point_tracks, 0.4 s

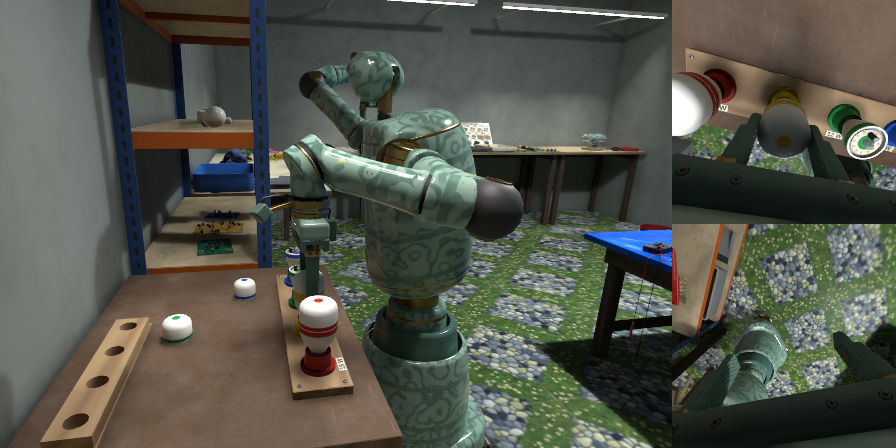R 141 -377 1633, -2 97 26, 65 -18 74, 110. L -48 101 739, -2 96 27, -23 -26 94, 53. Base. Camera 411, 2 -96 -27
0: (372.7, 93.9, 1.602)
1: (361.2, 126.4, 1.586)
2: (380.9, 125.9, 1.681)
10: (308.4, 214.6, 0.708)
11: (304.6, 272.8, 0.774)
12: (311.6, 289.1, 0.705)
base: (0.000, 0.000, 0.000)

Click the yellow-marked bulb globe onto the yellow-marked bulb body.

0: (372.6, 93.9, 1.602)
1: (361.1, 126.4, 1.585)
2: (380.8, 125.9, 1.681)
10: (308.0, 222.7, 0.711)
11: (304.7, 280.6, 0.774)
12: (310.9, 295.8, 0.713)
